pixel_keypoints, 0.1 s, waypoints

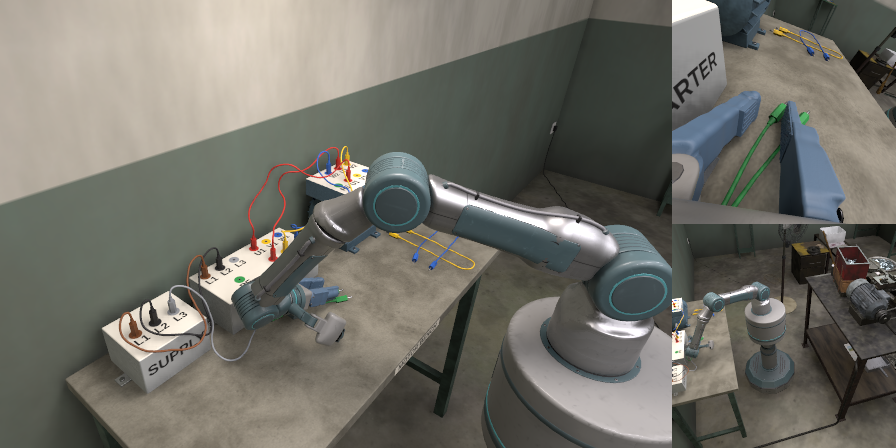R -11 165 1107, 61 1 79, 74 36 -57, 30. Base. Camera 731, 4 -86 -52

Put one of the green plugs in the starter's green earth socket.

R464608501490594501505607501 B500500500
